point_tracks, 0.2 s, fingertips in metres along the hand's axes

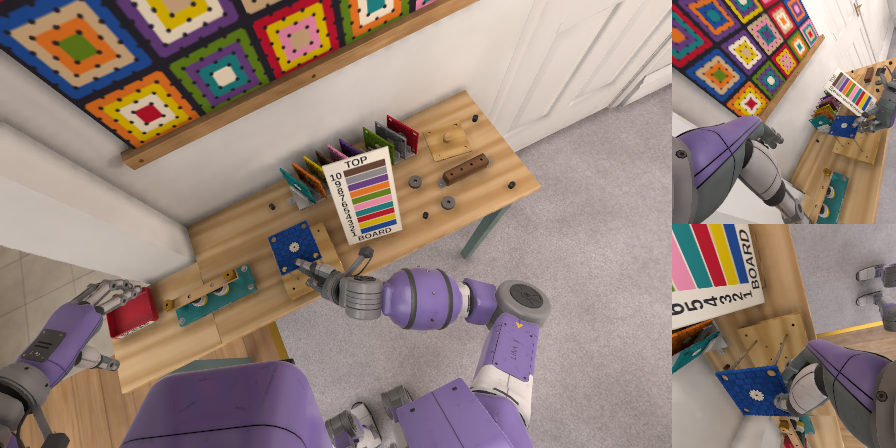R -81 93 825, -85 -36 39, 25 39 89, 2, tips 15 38 124, 25 55 126, 7 55 125, -10 43 56. L -339 162 559, 8 18 98, -16 97 -17, 96, tips 15 12 123, 21 -106 124, 4 -106 125, -13 -107 122. Base. Camera 926, -16 -33 -93
0: (344.5, 285.0, 0.778)
1: (298.8, 261.6, 0.815)
2: (302.0, 264.3, 0.835)
3 thumb: (0.015, 0.038, 0.124)
4 index: (0.025, 0.055, 0.126)
5 middle: (0.007, 0.055, 0.125)
6 ring: (-0.010, 0.043, 0.056)
10: (55.9, 335.4, 0.442)
11: (111.3, 363.7, 0.549)
12: (130.2, 288.8, 0.569)
13 thumb: (0.015, 0.012, 0.123)
14 index: (0.021, -0.106, 0.124)
15 middle: (0.004, -0.106, 0.125)
16 ring: (-0.013, -0.107, 0.122)
base: (0.000, 0.000, 0.000)

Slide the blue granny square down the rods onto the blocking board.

0: (345.2, 286.5, 0.789)
1: (300.4, 263.4, 0.828)
2: (303.3, 265.9, 0.846)
3 thumb: (0.016, 0.052, 0.119)
4 index: (0.023, 0.047, 0.123)
5 middle: (0.006, 0.048, 0.122)
10: (56.0, 335.4, 0.442)
11: (111.4, 363.7, 0.549)
12: (130.3, 288.7, 0.569)
